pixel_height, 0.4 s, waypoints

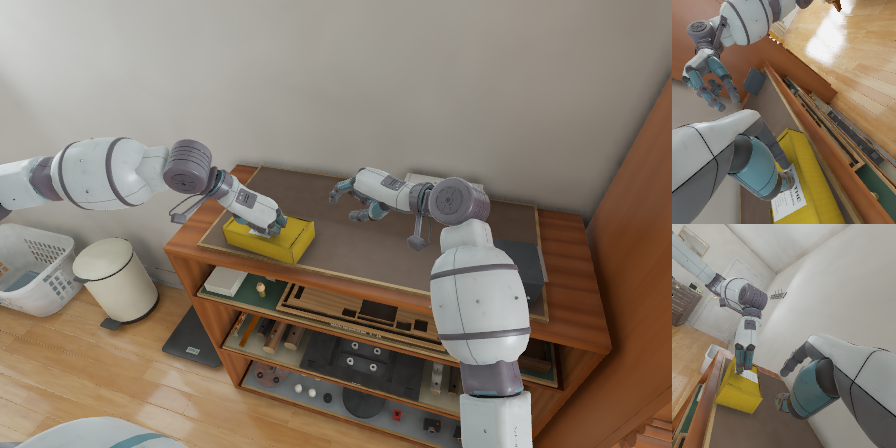R 9 539 630, -44 82 38, -63 -58 52, 12, tips 21 47 153, 30 103 157, 9 56 79. L -197 627 674, 5 90 43, -96 -8 27, 0, tips 22 -41 153, 25 -68 153, 8 -54 93. Base. Camera 715, -3 68 74, 100 5 0

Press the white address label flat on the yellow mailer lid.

R334216147497500497520t500479501i491498498m500499514 L260224096500500500508t500500500i497482505m500500499 B500500500
